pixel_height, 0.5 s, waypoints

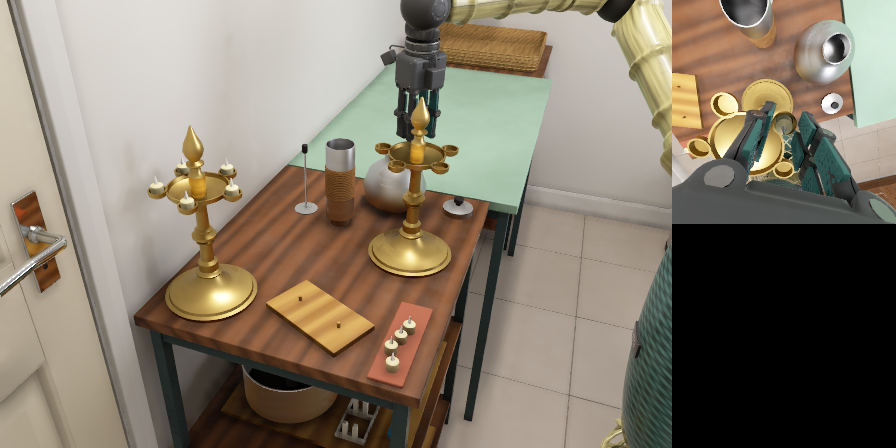R 157 476 1104, 0 100 0, 83 -1 56, 32. Camera 727, 0 53 85, 100 0 0

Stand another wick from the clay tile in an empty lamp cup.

R409105299500504500499
